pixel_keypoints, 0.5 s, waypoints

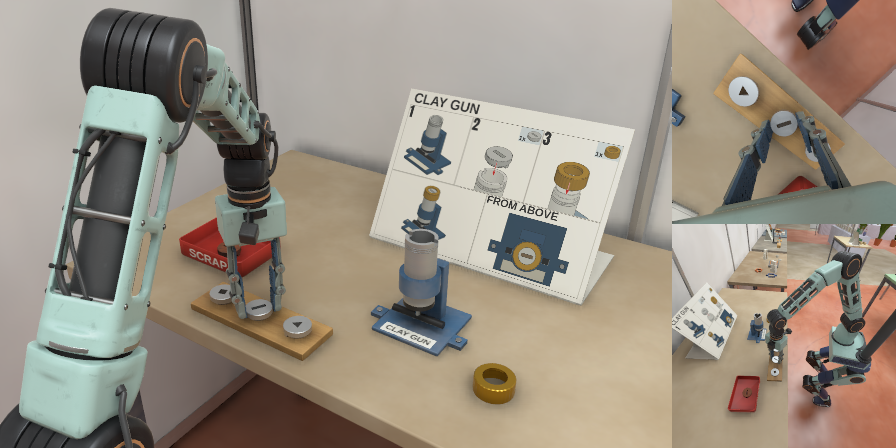R -125 122 1094, 2 88 47, -94 18 -30, 44. Base. Camera 672, -2 -88 -48

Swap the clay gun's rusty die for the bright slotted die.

R435414443458520440421524453 B500500500
